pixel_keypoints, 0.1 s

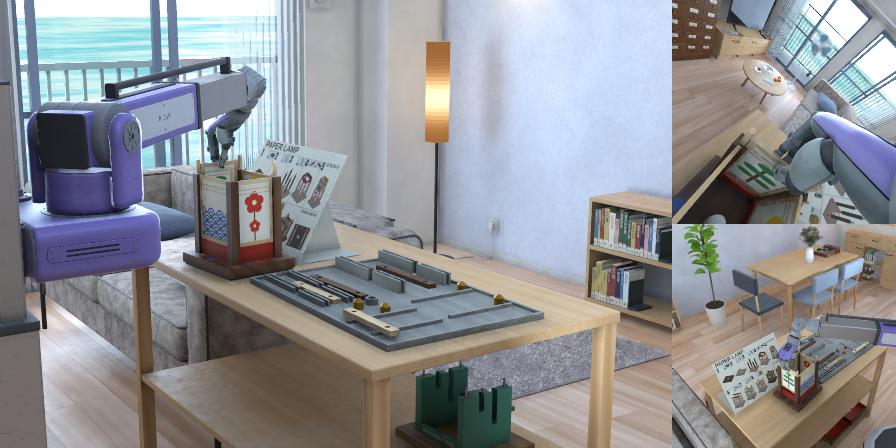R -292 -154 2489, -1 98 20, -65 -16 75, 2, tips 14 38 122, 23 56 121, 6 55 123, -8 29 65, -17 31 58. Base. Camera 1399, -1 -98 -21

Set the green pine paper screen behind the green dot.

R382348501385421503381419500t500507497i500498499m500495498r500500499l501500501 B500500500
